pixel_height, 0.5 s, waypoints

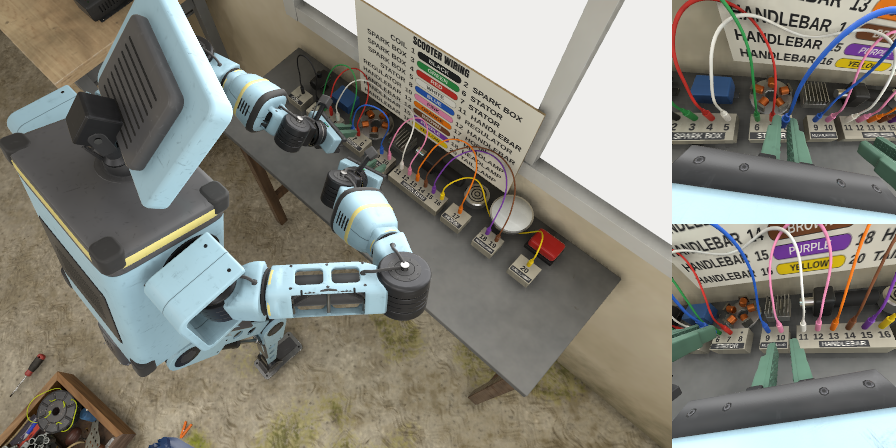R 4 1090 650, 43 63 64, 83 -1 -55, 18. L -67 1084 761, 62 65 44, 56 2 -83, 10. Base. Camera 1189, -9 91 41, 100 10 0

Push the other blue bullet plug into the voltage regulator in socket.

R376173122500500500500 L361132077500500499491 B500500500
